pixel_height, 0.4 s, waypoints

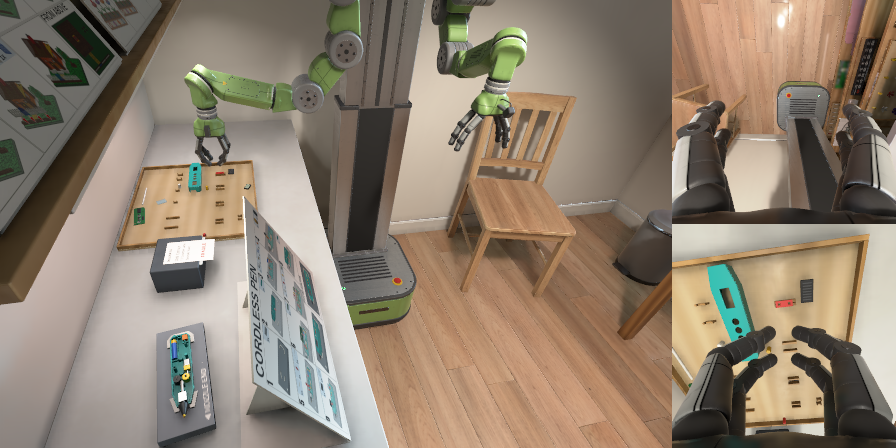R -368 643 1103, 0 100 -1, 99 0 13, 17, tips 19 -16 147, 18 17 146, -18 16 147, -18 -16 147. L 435 481 987, 0 100 0, -98 0 -21, 126, tips 18 74 147, 18 -74 147, -18 -74 147, -18 74 147. Base. Camera 734, 3 63 78, 100 -5 0

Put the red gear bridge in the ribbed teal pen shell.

R217162062501489501499t500500500i500500500m500500500r500500500 L478142253 B500500500
